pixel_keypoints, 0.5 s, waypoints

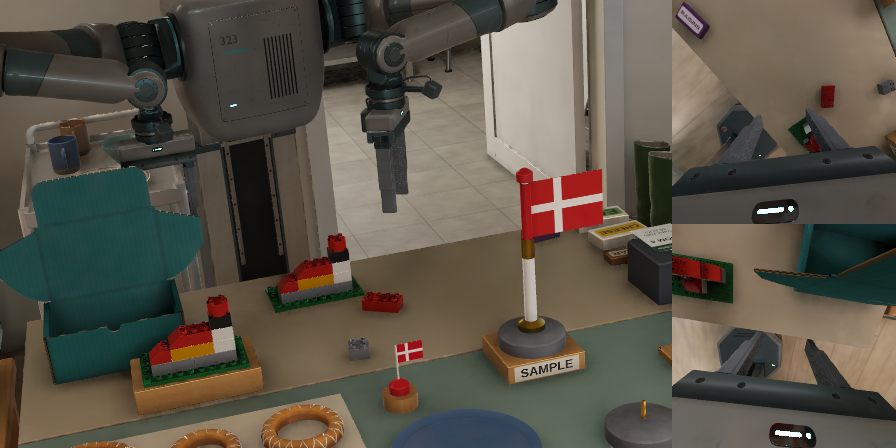R -294 6 1980, 10 93 36, -96 18 -19, 80. L 104 -48 1966, 10 93 36, -27 37 -89, 80. Base. Camera 832, -10 -93 -36

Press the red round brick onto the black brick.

R323408500362496500306511500 L574348506573461506585431506 B500499500
